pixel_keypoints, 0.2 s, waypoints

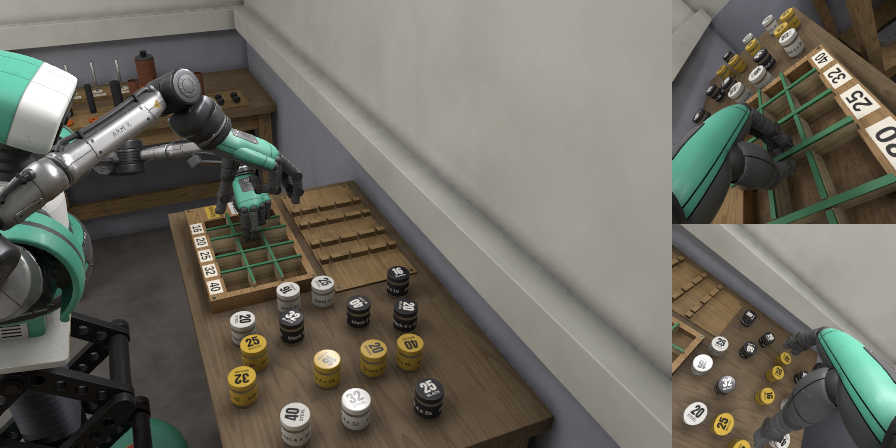R -124 -37 906, 1 84 54, 94 -19 29, 96, tips 15 -12 123, 24 105 124, 6 106 125, -10 40 67, -22 39 60. L -204 25 1333, 4 90 44, -39 -39 83, 1, tips 15 -38 124, 24 -54 126, 7 -55 125, -10 -42 56, -22 -42 51. Base. Camera 1642, -1 -84 -54

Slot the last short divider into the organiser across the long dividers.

R415359500t500500500i500500500m499500500r500500500l500500500 L407447502412516500414519504t501486495i498508497m499506497r499500501l501500501 B500500500
